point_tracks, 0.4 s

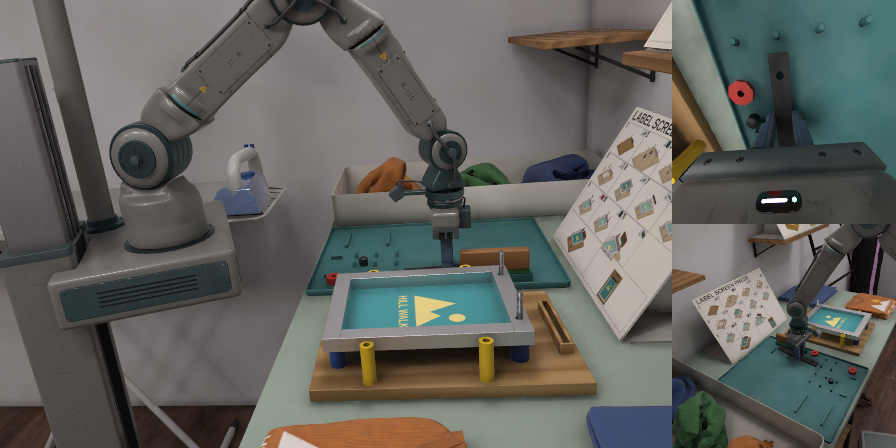R 211 78 1071, 10 94 32, 18 -33 93, 23. Base. Camera 1256, -10 -94 -32
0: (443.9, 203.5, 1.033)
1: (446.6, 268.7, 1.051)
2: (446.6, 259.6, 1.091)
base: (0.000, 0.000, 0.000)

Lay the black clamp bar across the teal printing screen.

0: (443.4, 168.7, 1.007)
1: (446.1, 233.9, 1.036)
2: (446.4, 230.1, 1.054)
